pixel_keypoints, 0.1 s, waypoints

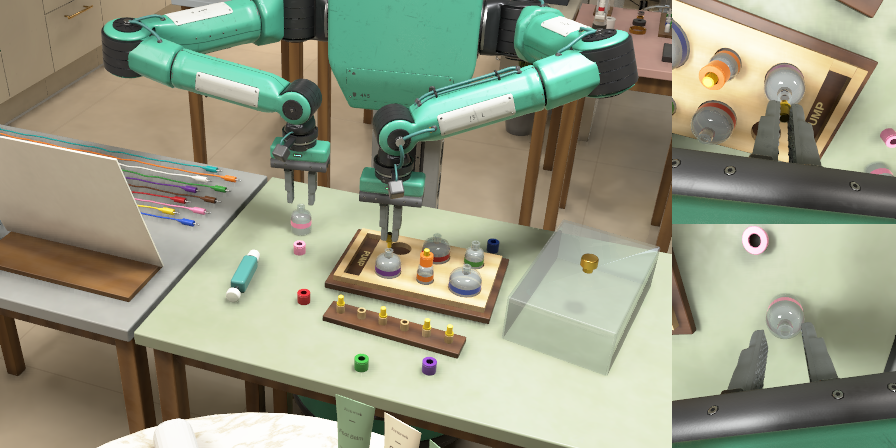R -70 -54 1735, -1 85 53, -98 -10 15, 32. L 99 17 1568, -1 85 53, -98 -11 16, 9. Base. Camera 959, 1 -85 -53

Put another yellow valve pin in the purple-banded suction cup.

R464379500 L555437505546521504558522505 B500500500
